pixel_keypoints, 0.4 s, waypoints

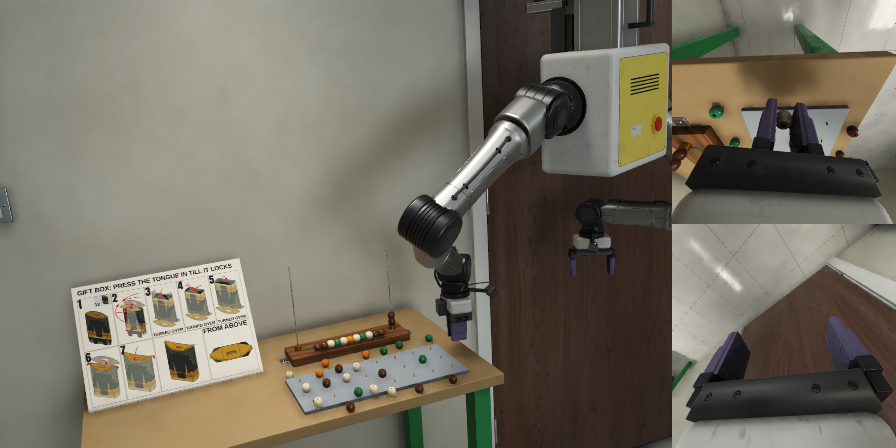R 748 133 1911, 9 97 24, -99 5 16, 94. L 304 274 1639, 9 97 24, 11 23 -97, 19. Base. Camera 1503, -9 -97 -24

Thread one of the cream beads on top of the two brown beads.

R753507500 L599540508601610510601604505 B500500500
